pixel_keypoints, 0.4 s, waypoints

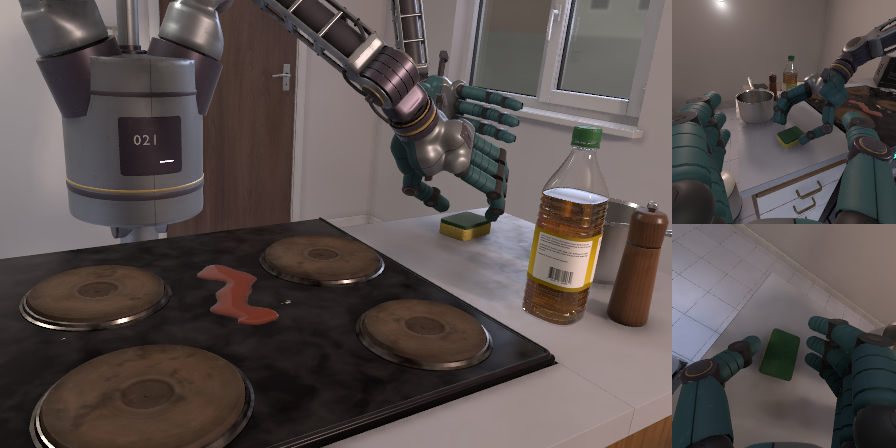R 262 -50 1193, 51 54 67, 83 -9 -55, 80, tips 0 -55 232, 37 53 234, 0 53 234, -37 53 234. L 279 -237 1311, 17 39 -91, -98 -3 -19, 202, tips 0 120 232, 37 -117 234, 0 -117 234, -37 -117 234. Camera 371, 6 -95 -31

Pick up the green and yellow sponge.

R605417502604473503654465500t500500500i500500500m500500500r500500500 L606323500576335500669344500
